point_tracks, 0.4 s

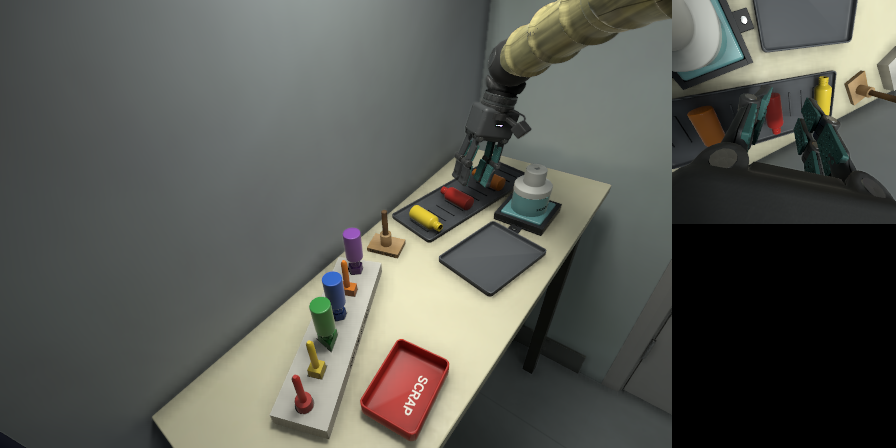R 296 -107 862, -16 85 50, -97 -3 -26, 42. Camera 1397, -13 -77 -63
0: (491.1, 119.0, 0.803)
1: (484.1, 174.3, 0.870)
2: (459.0, 172.6, 0.854)

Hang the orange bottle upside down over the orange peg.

0: (501.1, 109.6, 0.828)
1: (496.5, 157.8, 0.913)
2: (475.4, 163.0, 0.892)
